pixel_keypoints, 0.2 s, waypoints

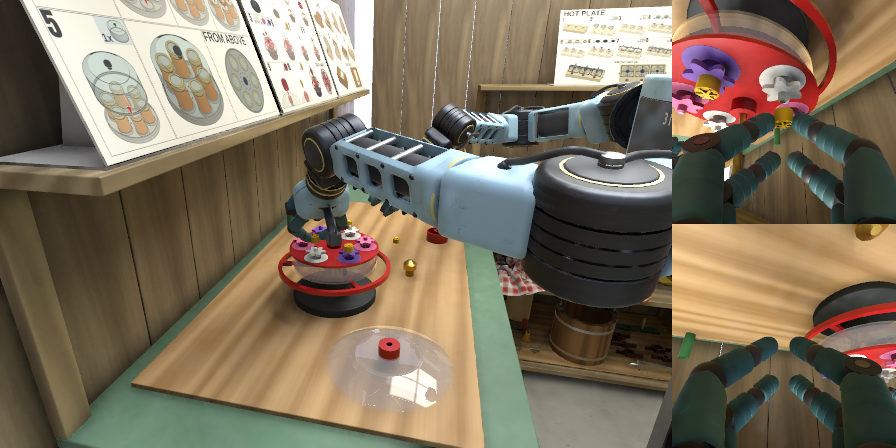R 98 -44 892, -66 73 20, 11 36 -93, 8, tips 19 -12 131, 19 12 131, -19 12 131, -19 -12 131. L -39 3 710, -18 46 87, -96 9 -25, 12, tips 18 13 131, 19 -14 131, -19 -10 130, -19 11 130. Base. Camera 427, -1 -93 -36

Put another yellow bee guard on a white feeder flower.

R582406500542464504545472497t500500500i500500500m500500500r500500500 L487450502471505504482504500t500497499i500504499m500500500r500500499 B500500500
